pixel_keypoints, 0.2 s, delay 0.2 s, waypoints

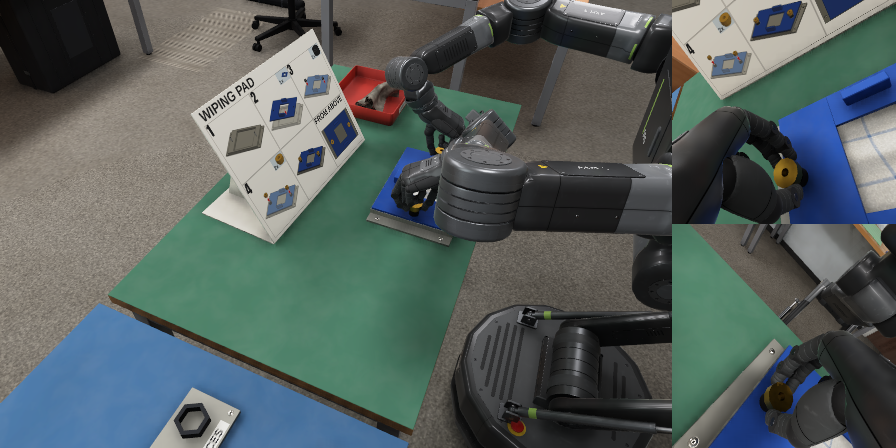R 251 -173 1118, -1 70 71, 98 14 -13, 21, tips 14 28 124, 24 65 125, 6 64 125, -10 40 63, -21 39 56. L 168 -42 988, 0 71 71, 98 14 -14, 21, tips 15 -29 124, 24 -66 125, 6 -65 125, -10 -40 63, -21 -39 57. Base. Camera 720, 0 -71 -71

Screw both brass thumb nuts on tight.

R613324500600385505607395495t503516495i498492498m500494497r500500496l500501496 L586400500582474494574463505t501484495i499508498m500507498r500500496l500499496 B500500500
